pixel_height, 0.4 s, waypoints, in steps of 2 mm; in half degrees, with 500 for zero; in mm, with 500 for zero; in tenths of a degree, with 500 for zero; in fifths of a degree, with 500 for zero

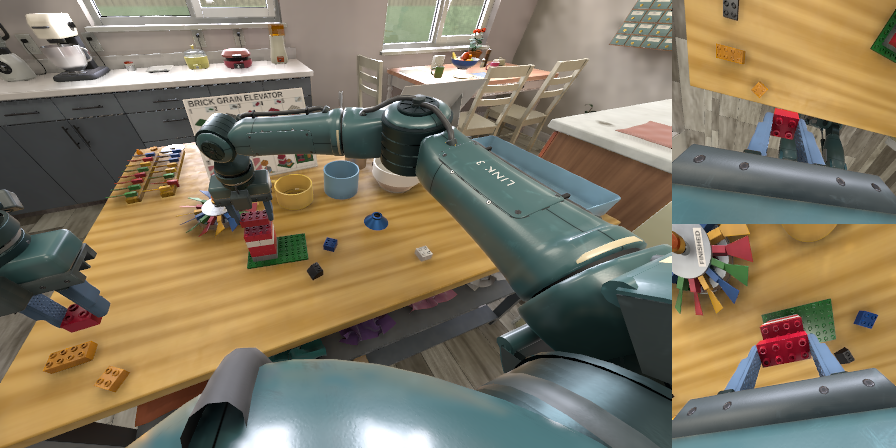R -194 364 405, -3 98 18, 98 -1 19, 63. L -344 299 141, -1 100 0, 93 1 37, 30. Base. Head -20 44. Camera 1299, 0 69 72, 100 0 0

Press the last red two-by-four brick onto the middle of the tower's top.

R255219462501500500490 L080311500500500500470 B500500500
